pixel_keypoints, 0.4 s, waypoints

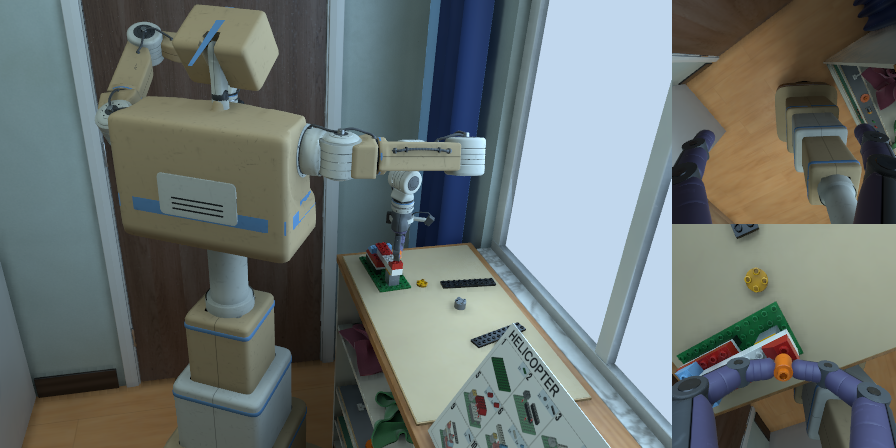R 174 91 1716, -2 88 47, -25 45 -86, 10, tips 0 -14 129, 0 13 130. L -318 -218 1849, -3 89 46, 95 16 -25, 126, tips 0 75 146, 0 -74 147. Base. Camera 1857, 3 -88 -46

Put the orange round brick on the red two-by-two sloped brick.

R565491500563545497562551502t500506497i500491496 L392333500416395500372386500 B500500500
